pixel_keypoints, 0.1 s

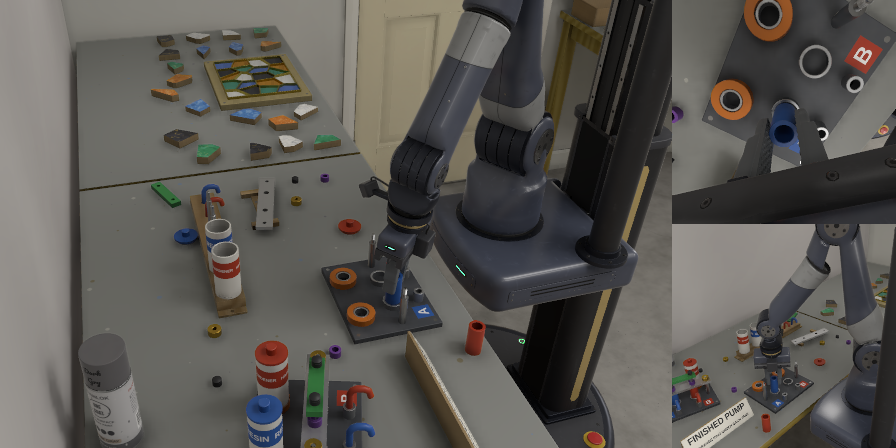R 96 92 1173, -11 79 61, 47 -50 73, 25. Base. Camera 808, 2 -82 -57

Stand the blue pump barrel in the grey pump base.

R569498501551594503561574499 B500500500
